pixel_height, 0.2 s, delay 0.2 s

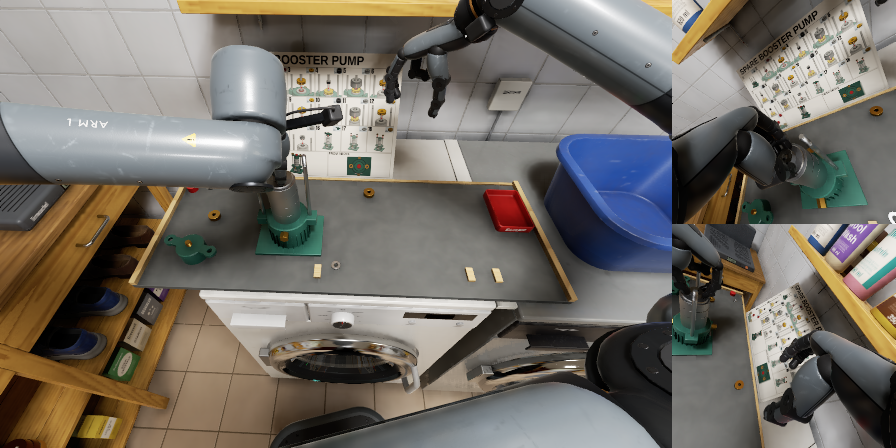R 139 269 499, 1 100 0, -74 1 68, 67, tips 16 5 124, 27 88 125, 6 89 125, -13 41 67. L -101 340 389, 0 100 0, 29 0 -96, 17, tips 17 -30 123, 25 -63 124, 6 -64 124, -13 -41 64. Base. Head -12 52. Camera 545, 0 78 62, 100 0 0

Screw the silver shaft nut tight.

R412100276500500500501t500499500i500500500m500500500r500500500 L278170205499553499485t501488497i500506498m500505498r500500495 B500500500
